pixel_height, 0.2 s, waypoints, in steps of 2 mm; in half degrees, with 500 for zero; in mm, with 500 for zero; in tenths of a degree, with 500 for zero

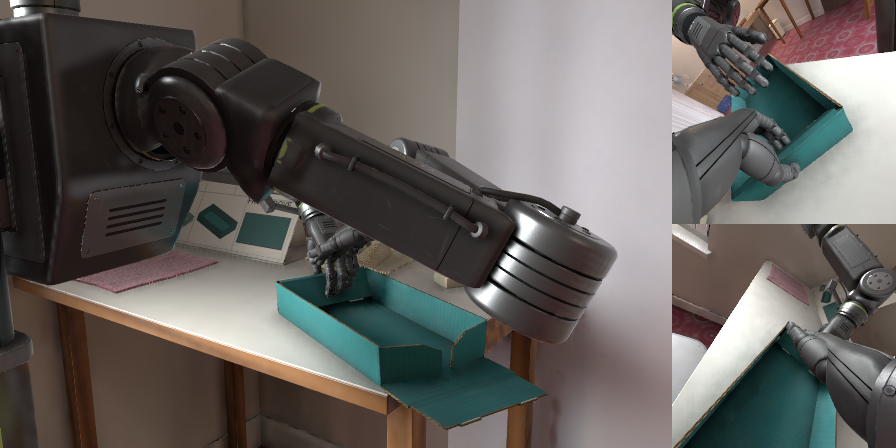R 14 258 817, -10 99 -5, -57 -2 82, 25, tips 46 87 62, 22 121 82, 3 128 86, -14 122 82, -33 103 71. L -22 305 968, -2 100 3, -48 -4 87, 27, tips 13 -21 104, 17 -60 105, 3 -62 105, -11 -58 102, -23 -59 92. Base. Camera 1082, 0 20 98, 100 1 0

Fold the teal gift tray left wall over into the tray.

R360282416503499499501t500500500i500500500m500500500r500500500 L324288386502500501483t501496499i500502500m500502500r500501500l500500500 B500500500
